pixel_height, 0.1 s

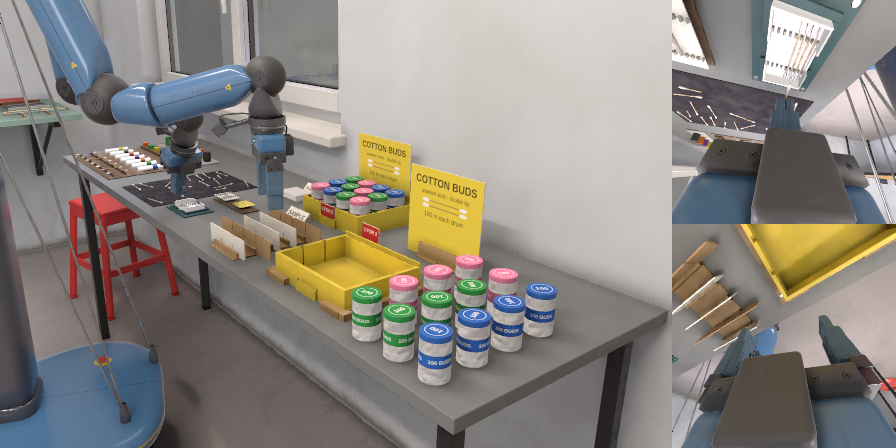R -128 349 1194, 0 100 0, 28 0 -96, 94. L -425 464 1662, -28 90 33, -76 0 -65, 1. Base. Camera 511, 0 32 95, 100 1 0

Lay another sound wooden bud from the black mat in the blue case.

R269195162 L185191044499507500499 B500500500
